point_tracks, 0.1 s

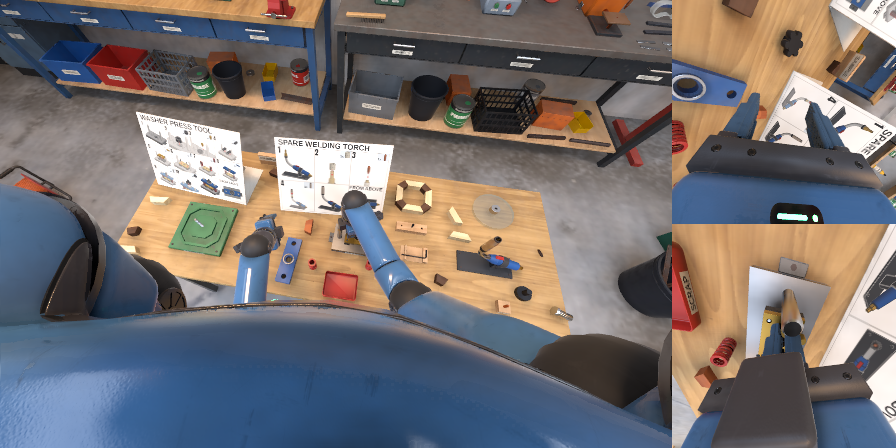R 54 34 936, 0 44 90, -24 -87 42, 9. L -213 9 869, -2 -24 97, -19 -95 -24, 65. Base. Camera 923, 0 -44 -90
0: (351.3, 217.6, 0.828)
1: (350.4, 235.6, 0.930)
2: (348.4, 228.7, 0.942)
10: (265.1, 235.6, 0.753)
11: (270.7, 213.9, 0.859)
12: (276.9, 237.0, 0.879)
base: (0.000, 0.000, 0.000)

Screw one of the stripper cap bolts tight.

0: (351.1, 218.5, 0.825)
1: (348.7, 235.4, 0.929)
2: (349.9, 230.6, 0.938)
10: (265.0, 235.7, 0.753)
11: (270.7, 213.9, 0.859)
12: (276.8, 237.0, 0.879)
